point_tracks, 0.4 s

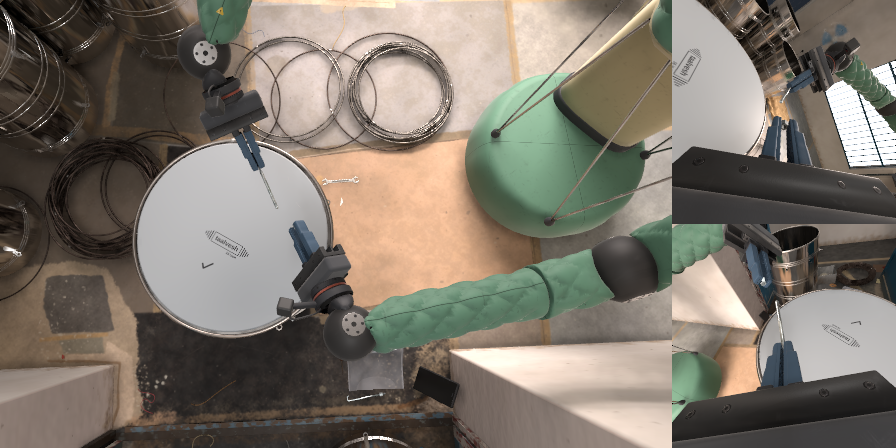R -150 -116 846, 34 83 44, -91 41 -7, 2. L -68 12 810, -44 -79 44, 47 -61 -63, 9. Camera 1534, 1 -15 -99
0: (227.0, 101.4, 0.793)
1: (260.9, 159.1, 0.847)
2: (250.1, 163.9, 0.845)
10: (325.9, 285.5, 0.757)
11: (300.9, 224.4, 0.800)
12: (294.1, 234.2, 0.819)

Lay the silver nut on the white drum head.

0: (218.6, 109.4, 0.822)
1: (251.0, 164.2, 0.881)
2: (241.6, 168.3, 0.880)
10: (322.6, 278.4, 0.768)
11: (298.8, 223.4, 0.827)
12: (290.6, 233.1, 0.838)
